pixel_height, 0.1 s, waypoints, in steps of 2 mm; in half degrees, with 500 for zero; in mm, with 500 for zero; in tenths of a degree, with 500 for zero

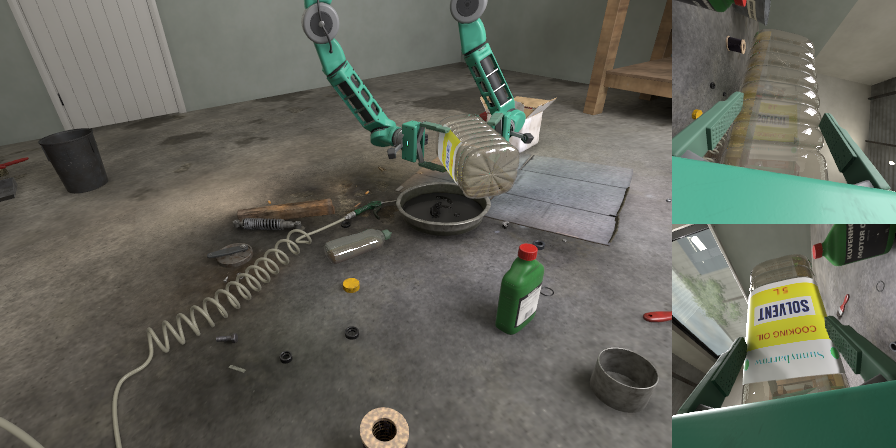R 265 420 1075, 62 1 -78, -2 100 -1, 104. L 399 415 1083, -52 -3 -85, -2 -100 5, 104. Base. Camera 772, -5 51 86, 100 9 0

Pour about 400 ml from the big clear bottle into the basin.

R446141188487498497500 L487136188486502502500 B500500500
